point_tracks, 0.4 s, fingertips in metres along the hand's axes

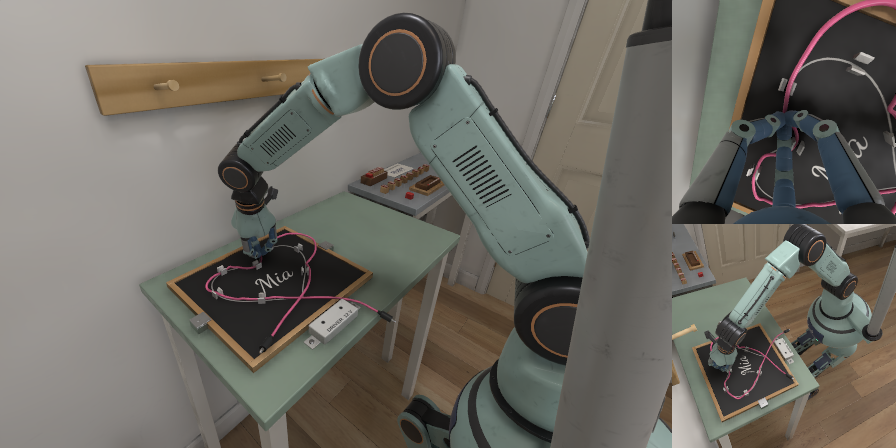R -190 64 790, -6 69 72, 63 59 -51, 0, tips 0 -5 147, 6 4 148, -5 3 147. Base. Camera 1271, 3 -87 -50
0: (251.6, 214.5, 0.704)
1: (255.9, 246.6, 0.795)
2: (260.0, 251.7, 0.785)
3 thumb: (0.000, -0.005, 0.147)
4 index: (0.006, 0.004, 0.148)
5 middle: (-0.005, 0.003, 0.147)
base: (0.000, 0.000, 0.000)

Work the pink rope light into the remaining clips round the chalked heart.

0: (252.1, 210.4, 0.720)
1: (251.3, 243.3, 0.811)
2: (263.9, 256.1, 0.778)
3 thumb: (0.000, 0.022, 0.129)
4 index: (-0.027, -0.015, 0.118)
5 middle: (0.026, -0.015, 0.119)
